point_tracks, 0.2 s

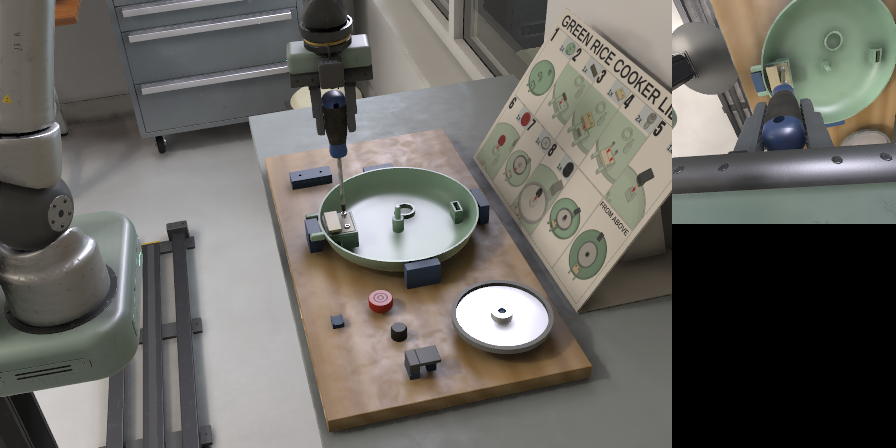R 0 -143 1112, 9 80 60, 99 -11 0, 33. Camera 778, -7 -80 -60
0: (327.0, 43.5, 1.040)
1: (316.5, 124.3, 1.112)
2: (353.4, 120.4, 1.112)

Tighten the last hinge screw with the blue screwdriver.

0: (327.3, 43.6, 1.040)
1: (328.8, 124.5, 1.109)
2: (341.4, 119.9, 1.116)
